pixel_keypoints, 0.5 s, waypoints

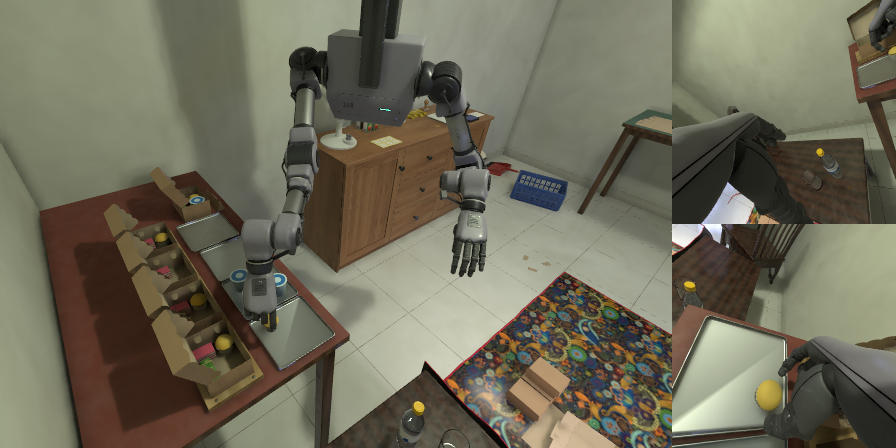R -175 231 883, -13 64 76, 16 77 -62, 35, tips 15 12 125, 24 81 126, 5 43 74, -11 40 66, -27 38 59. L 335 99 949, -9 89 44, 24 -41 88, 96, tips 15 12 123, 26 -105 124, 5 -106 125, -16 -106 122, -40 -102 103. Base. Camera 1583, 5 -80 -59

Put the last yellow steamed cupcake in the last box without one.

R431610523432630517432655524t501506500i500495500m500500499r500500500l500500500 B500500500
